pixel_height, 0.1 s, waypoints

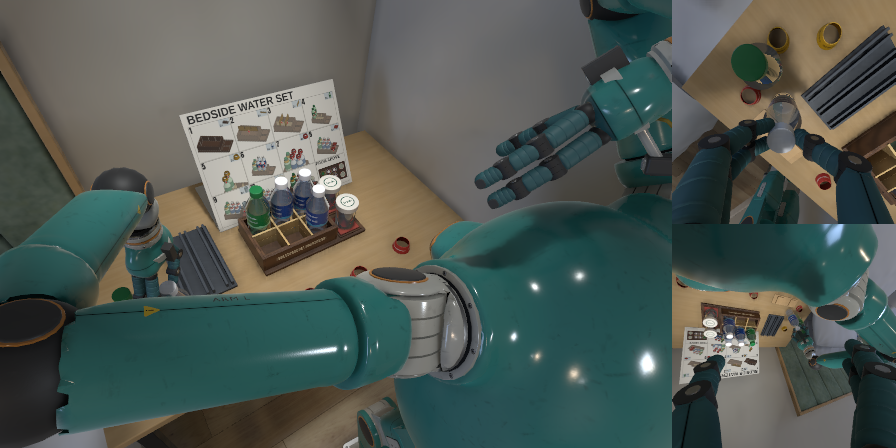R 208 251 325, -62 78 9, -46 -28 -84, 126, tips 0 -75 146, 12 74 147, -12 74 147. L -254 610 367, 1 100 1, 21 -1 98, 20, tips 0 18 145, 12 -18 146, -12 -20 146. Base. Camera 775, 6 75 66, 100 -9 0

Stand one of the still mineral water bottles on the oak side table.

R503163525t500500500i500500500m500500500 L167286164500500501486t500480491i500516494m500518493 B499500500
